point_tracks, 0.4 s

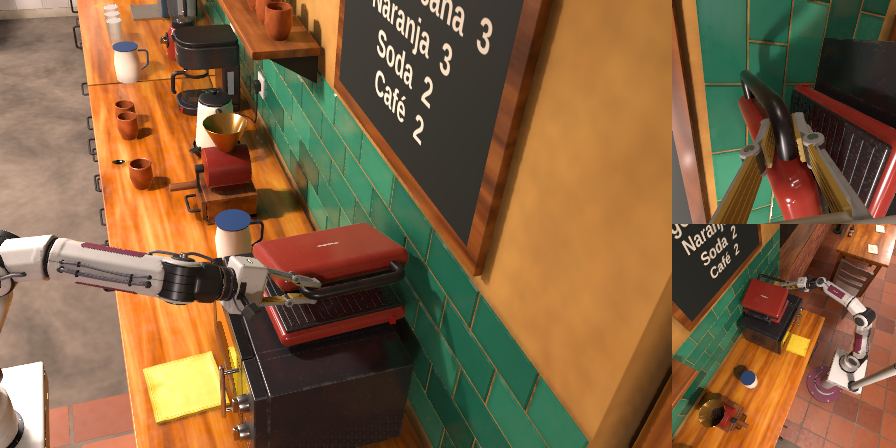R -55 135 1402, 82 12 57, -28 94 20, 22. Camera 1395, 7 -80 -60
0: (255.6, 285.5, 1.334)
1: (310.6, 280.0, 1.398)
2: (305.0, 299.1, 1.406)

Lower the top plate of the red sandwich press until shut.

0: (260.3, 312.2, 1.356)
1: (312.2, 311.0, 1.425)
2: (305.3, 323.9, 1.436)
